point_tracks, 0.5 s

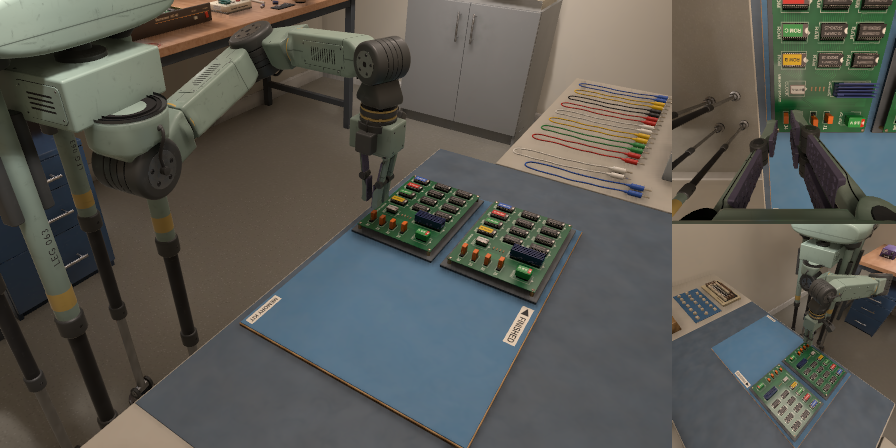R 70 -57 971, -1 82 57, 82 33 -47, 16. Base. Camera 585, 1 -83 -56
0: (376.4, 132.4, 0.903)
1: (364.5, 189.2, 0.979)
2: (381.1, 195.1, 0.962)
base: (0.000, 0.000, 0.000)

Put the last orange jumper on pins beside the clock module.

0: (364.4, 106.7, 0.901)
1: (339.2, 160.9, 0.992)
2: (385.3, 176.3, 0.945)
